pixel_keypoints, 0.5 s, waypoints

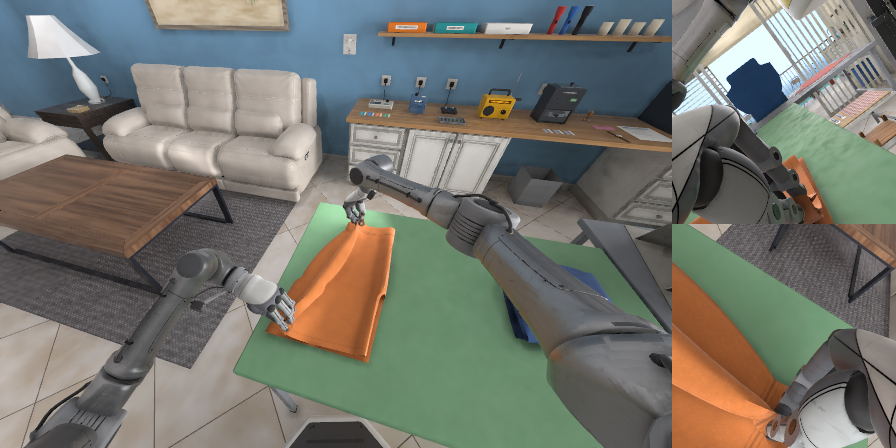R 88 -7 853, 29 78 56, -87 -3 49, 0, tips 18 47 134, 18 62 135, 5 57 136, -11 54 132. L -130 249 568, 46 76 47, -81 14 57, 0, tips 17 -40 135, 27 -55 136, 7 -55 138, -11 -51 132. Base. Camera 636, 0 -73 -69

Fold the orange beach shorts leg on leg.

R508460520521499511517499512t504536480i503480491m501489494r500500500 L412607545442648528446650526t505460480i492523488m498515491r500500500 B500500500
